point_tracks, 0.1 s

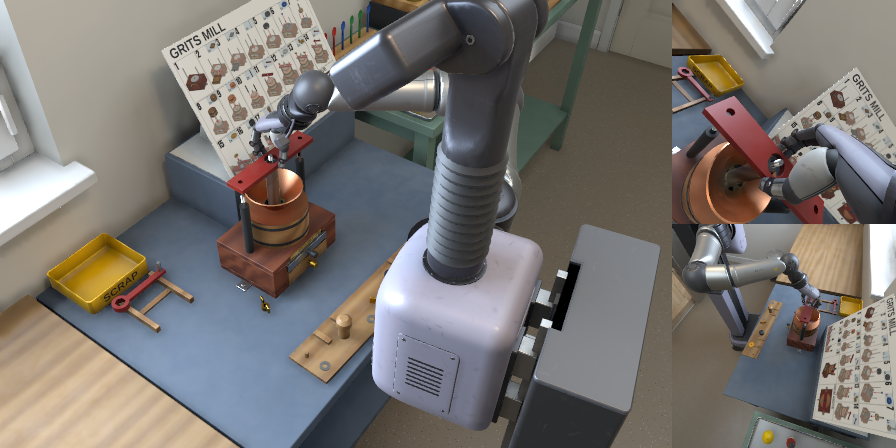R -120 -124 1263, 0 72 69, -79 -42 44, 34, tips 13 16 105, 21 63 105, 6 63 105, -9 35 47. Base. Camera 1795, -1 -73 -69
0: (266.4, 103.0, 1.180)
1: (282.0, 162.5, 1.251)
2: (260.3, 151.7, 1.275)
3: (0.013, 0.016, 0.105)
4: (0.021, 0.063, 0.105)
5: (0.006, 0.063, 0.105)
6: (-0.009, 0.035, 0.047)
base: (0.000, 0.000, 0.000)

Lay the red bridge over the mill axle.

0: (266.6, 104.5, 1.183)
1: (279.1, 162.4, 1.257)
2: (263.4, 154.5, 1.275)
3: (0.016, 0.044, 0.095)
4: (0.019, 0.047, 0.102)
5: (0.005, 0.049, 0.100)
6: (-0.009, 0.036, 0.047)
